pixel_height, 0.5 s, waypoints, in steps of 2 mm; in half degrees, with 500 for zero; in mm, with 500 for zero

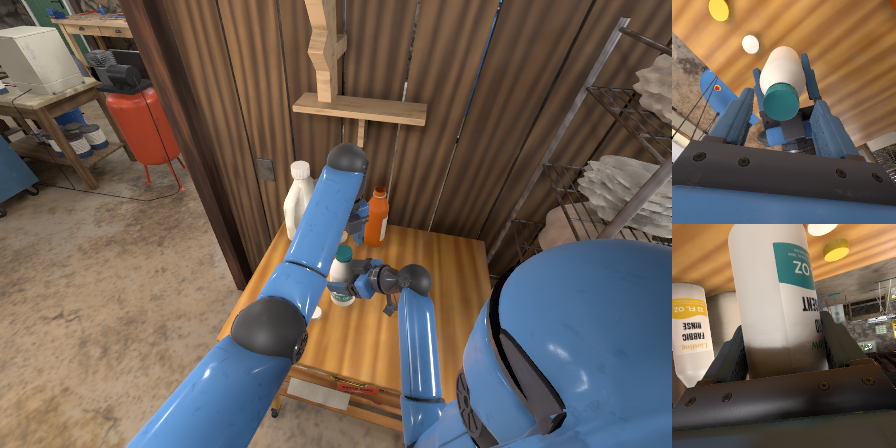R 12 640 468, -69 55 47, -56 0 -83, 73. L 19 514 467, -1 100 0, 88 1 48, 64. Camera 1641, 0 69 72, 100 0 0

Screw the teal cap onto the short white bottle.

R340309490498444498490 L336246560500393500500
